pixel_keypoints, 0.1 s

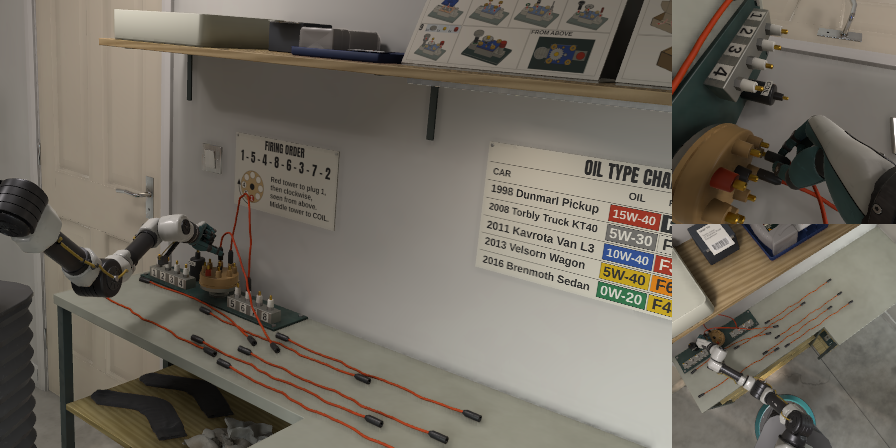R -356 83 2256, 74 45 51, -42 -27 86, 2, tips 16 35 124, 16 59 125, 7 46 62, -10 43 55, -22 42 50. Base. Camera 1595, 6 -97 -25

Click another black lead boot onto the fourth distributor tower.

R350515500384543502383540498t503533483i508466481m500500500r500500500l500500500 B500500500
